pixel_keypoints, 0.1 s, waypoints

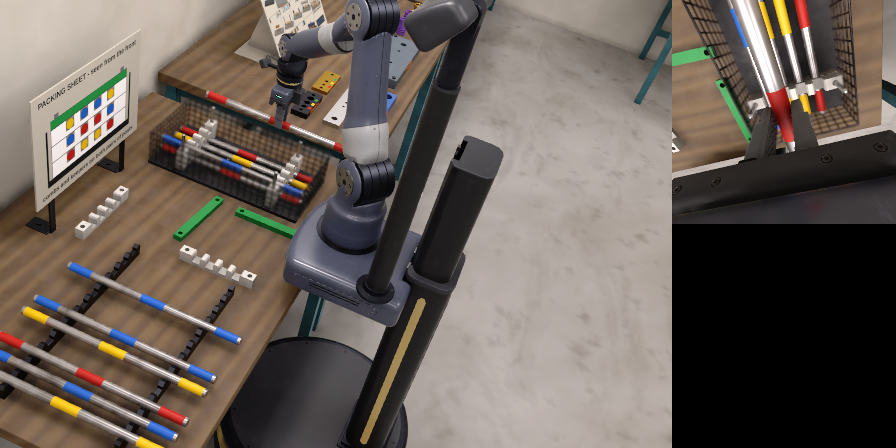R -149 -276 2004, -22 74 64, 34 -55 76, 19. Base. Camera 2137, 21 -74 -64

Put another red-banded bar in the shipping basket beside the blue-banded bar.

R445285501436345505439341497 B500500500
